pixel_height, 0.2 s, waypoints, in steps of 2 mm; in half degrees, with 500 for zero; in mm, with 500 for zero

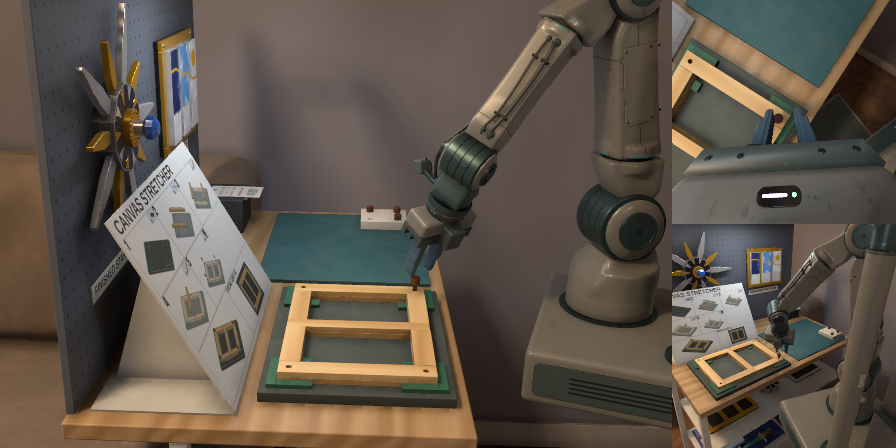R 151 507 1237, -24 90 35, 82 0 57, 28. Camera 1386, 1 33 94, 100 -2 0

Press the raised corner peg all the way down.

R422265437500500500500
